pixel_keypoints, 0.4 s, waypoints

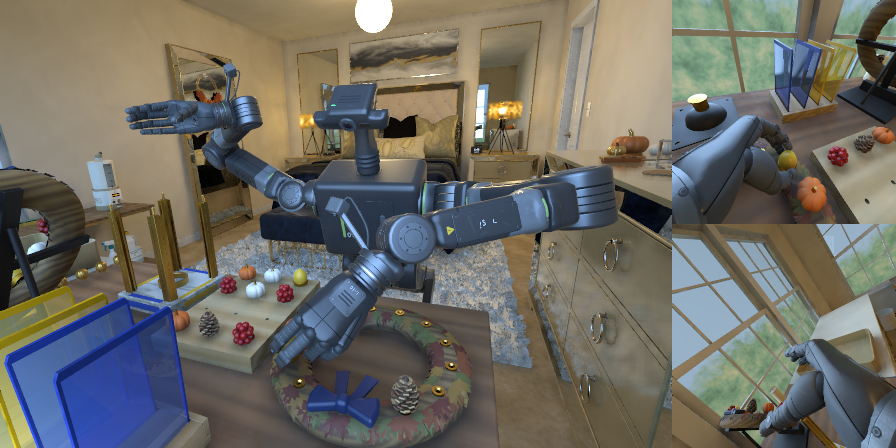R -388 -228 714, -32 44 -84, -95 -19 26, 96, tips 15 -12 123, 21 106 124, 4 106 125, -13 107 122, -28 104 102. L -65 171 483, -54 68 49, 44 -27 86, 27, tips 14 -24 124, 24 -65 125, 7 -67 125, -10 -43 56, -22 -42 51. Base. Camera 357, -4 -96 -27

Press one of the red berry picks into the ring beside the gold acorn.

R356326500340343500297334500 L492538550463599560436632525t501512500i499484500m500485500r500502506l501502505
